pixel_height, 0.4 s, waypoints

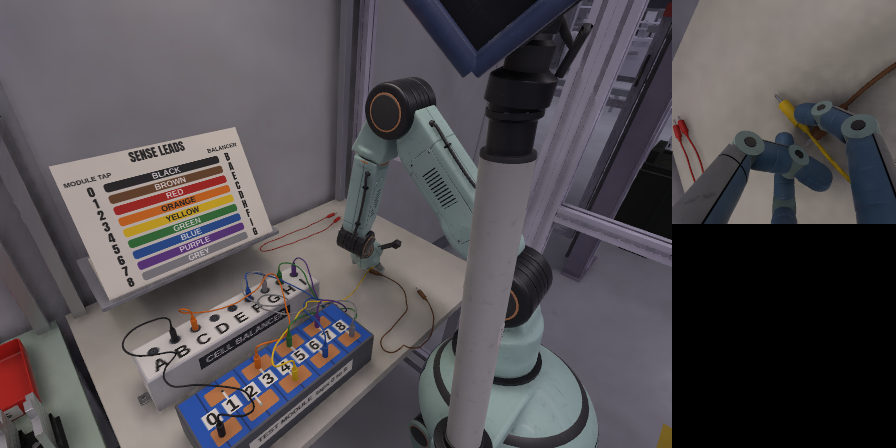R 134 704 893, 28 74 61, -32 67 -67, 28, tips 0 28 102, 16 9 146, -16 10 146. Base. Camera 742, 2 54 84, 100 -3 0

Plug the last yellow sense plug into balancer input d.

R372262019503500499499i500500500m500500500 B500500500
